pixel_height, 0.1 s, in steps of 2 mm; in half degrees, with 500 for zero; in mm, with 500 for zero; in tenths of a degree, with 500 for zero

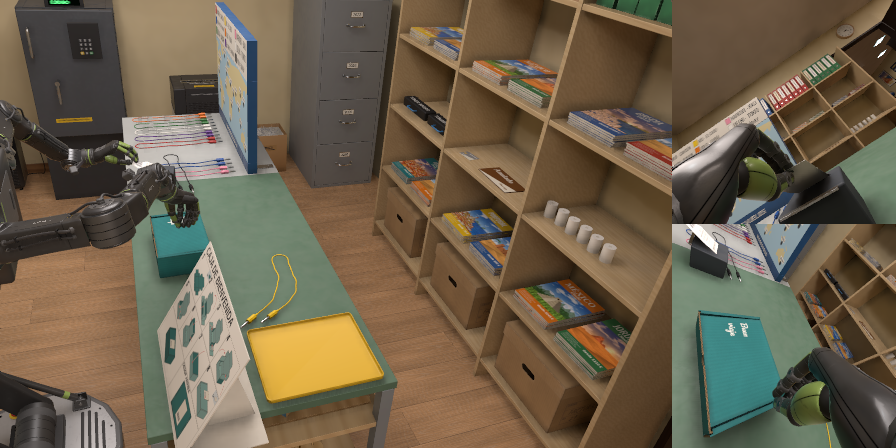R -389 870 1376, 0 100 0, 42 0 91, 0, tips 15 41 124, 21 51 126, 4 49 125, -12 51 121, -28 53 109. L -676 925 1865, 87 47 15, -46 88 -10, 0, tips 14 -43 124, 20 -53 125, 4 -54 125, -12 -49 120, -28 -51 109. Base. Camera 1899, 4 52 85, 100 -7 0

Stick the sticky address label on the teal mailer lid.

R179222515500500500501t500503499i500496499m500500500r500500500l500500500 L129152504500499498501t501487495i500507497m500504498r500499500l500500500 B500500500
